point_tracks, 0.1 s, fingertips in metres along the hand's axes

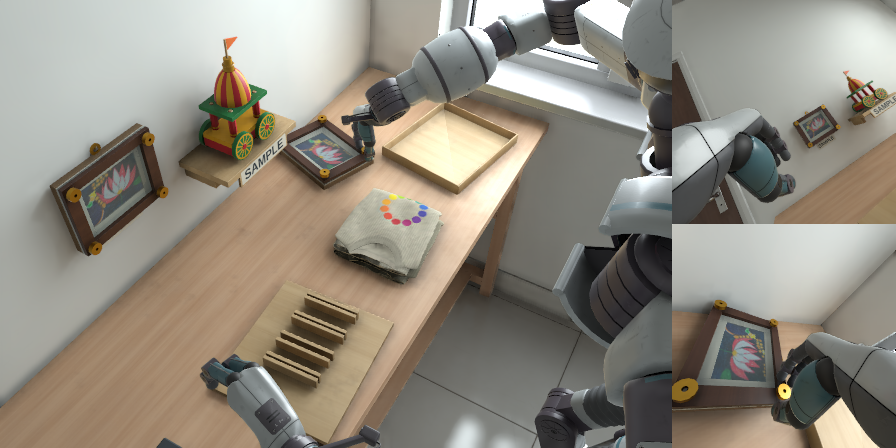R 79 -199 1701, 3 71 71, -20 -69 70, 36, tips 21 30 153, 34 86 155, 9 86 154. L -161 250 979, -55 9 83, 47 85 22, 24, tips 21 -35 153, 30 -80 155, 6 -80 155. Base. Camera 1112, -1 -71 -71
0: (365.4, 109.5, 1.616)
1: (367.6, 153.8, 1.681)
2: (362.7, 141.0, 1.720)
3 thumb: (0.021, 0.030, 0.153)
4 index: (0.034, 0.086, 0.155)
5 middle: (0.009, 0.086, 0.154)
10: (265.1, 399.0, 0.879)
11: (236.3, 399.4, 0.983)
12: (221.4, 376.1, 0.974)
13 thumb: (0.021, -0.035, 0.153)
14 index: (0.030, -0.080, 0.155)
15 middle: (0.006, -0.080, 0.155)
base: (0.000, 0.000, 0.000)

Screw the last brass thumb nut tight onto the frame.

0: (366.2, 109.1, 1.615)
1: (372.4, 152.1, 1.684)
2: (358.6, 142.1, 1.715)
3 thumb: (0.022, 0.030, 0.154)
5 middle: (0.009, 0.087, 0.154)
10: (265.2, 398.7, 0.878)
11: (236.3, 399.2, 0.983)
12: (221.3, 375.9, 0.973)
